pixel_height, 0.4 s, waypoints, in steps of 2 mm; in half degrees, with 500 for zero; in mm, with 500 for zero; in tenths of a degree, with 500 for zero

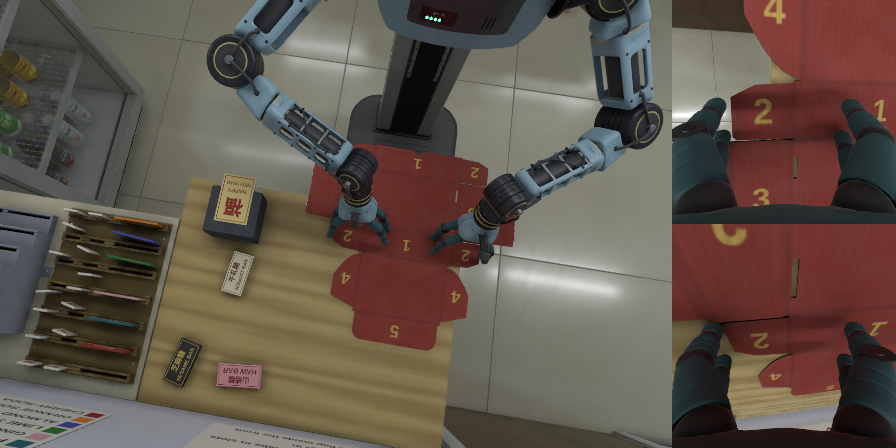R 51 1041 213, 6 93 -36, 98 -12 -16, 112, tips 19 -66 131, 19 66 131, -19 66 131, -19 -66 131. L 290 1048 172, -18 93 -31, -98 -14 17, 110, tips 19 63 131, 19 -64 131, -19 -66 131, -19 64 131. Base. Camera 1919, 0 98 22, 100 0 0

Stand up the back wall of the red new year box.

R371223448510500500500t500501500i500500500m500500500r500500500 L474252461506497520465t500481499i500519499m500501501r500481499 B501500500
